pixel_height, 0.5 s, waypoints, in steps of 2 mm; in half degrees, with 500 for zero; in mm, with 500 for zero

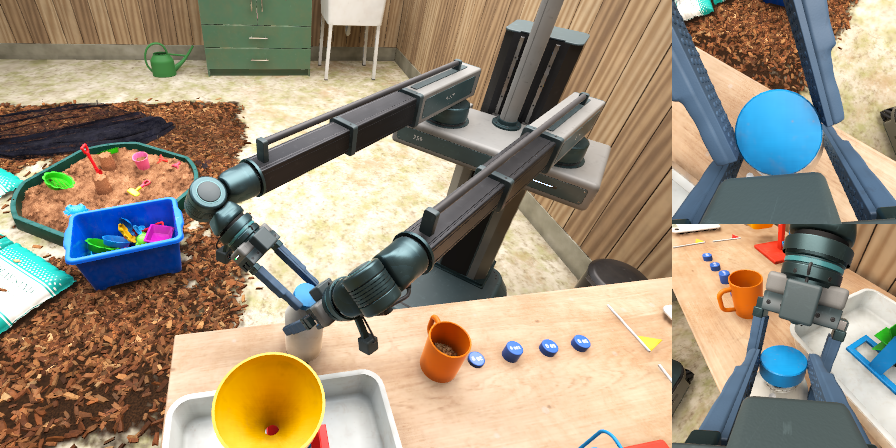R -20 566 464, 75 53 -39, -45 0 -89, 48. L -16 637 463, -41 83 37, 68 0 74, 73. Camera 1542, 4 65 76, 100 -7 0

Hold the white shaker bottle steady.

R302288492498500496461 L304316453500500500490
